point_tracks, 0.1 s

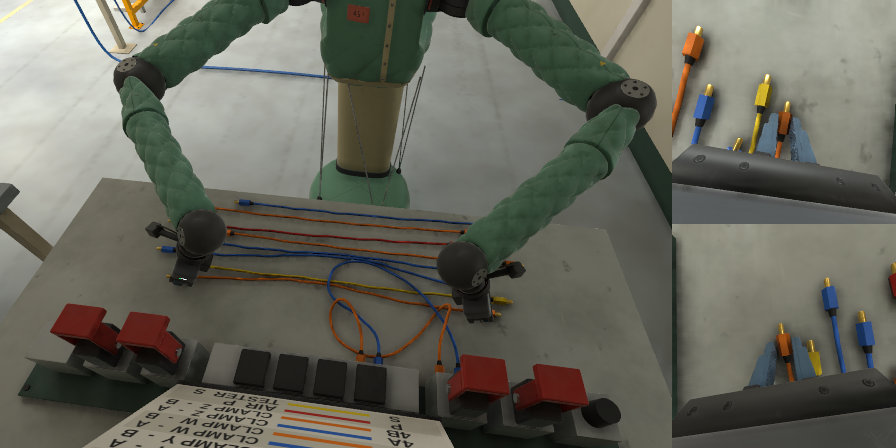R -361 118 835, -51 50 71, 3 -81 59, 23. L 331 193 790, 49 57 66, -13 80 -59, 17. Base. Camera 764, 1 -59 -81
0: (191.2, 251.2, 0.751)
1: (176.9, 282.3, 0.823)
2: (182.2, 265.8, 0.848)
10: (472.2, 286.0, 0.711)
11: (486.4, 318.7, 0.779)
12: (484.4, 302.7, 0.801)
base: (0.000, 0.000, 0.000)

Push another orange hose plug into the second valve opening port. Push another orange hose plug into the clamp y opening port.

0: (191.2, 251.1, 0.751)
1: (178.4, 277.7, 0.829)
2: (180.9, 270.1, 0.841)
10: (472.3, 286.0, 0.711)
11: (485.8, 314.9, 0.785)
12: (484.8, 306.3, 0.797)
